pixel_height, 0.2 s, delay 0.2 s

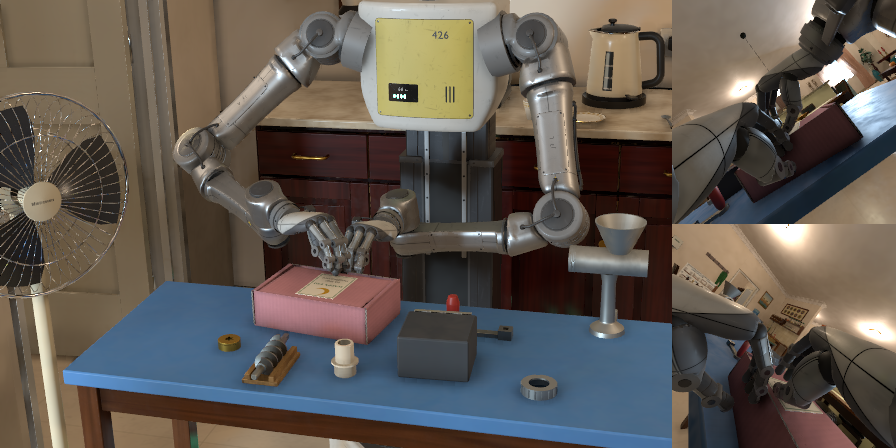R -27 766 1943, 40 74 -55, 44 -67 -59, 11, tips 17 39 133, 25 66 135, 7 66 135, -11 67 131. L -4 804 1987, -31 71 -64, 30 71 64, 15, tips 16 -35 134, 25 -66 135, 7 -66 135, -11 -66 131. Base. Camera 854, -1 33 94, 100 4 0

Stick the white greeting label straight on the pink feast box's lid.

R335255107501500500525t495474504i500501500m500502500r500501500 L349275049500500500501t500500500i500501500m500500499r500500500 B500500500
